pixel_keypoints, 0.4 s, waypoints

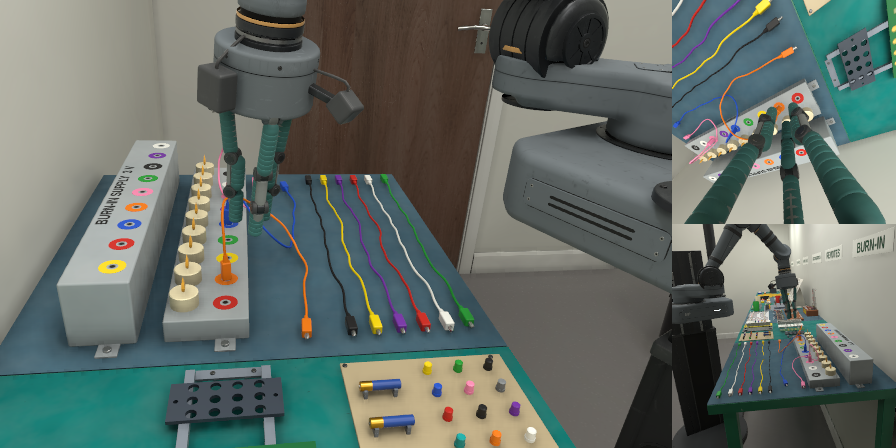R -96 -11 623, -16 82 55, 33 57 -75, 22. Base. Camera 415, 6 -90 -44

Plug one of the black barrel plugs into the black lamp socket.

R467315618457464542465472532 B500500500
